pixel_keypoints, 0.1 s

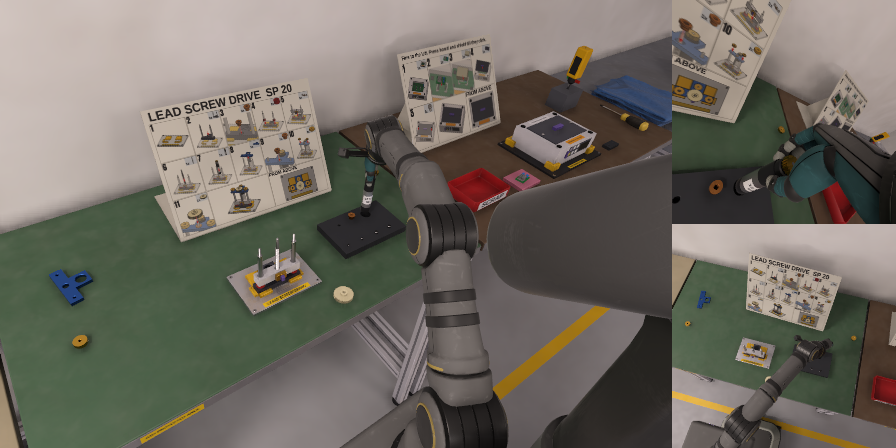R 82 -108 1125, -9 74 67, 15 -65 74, 17, tips 13 25 104, 20 54 105, 5 55 105. Base. Camera 788, 9 -74 -66

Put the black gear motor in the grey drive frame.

R528359457520431465523423455t501513496i499494498m500493497 B500500500
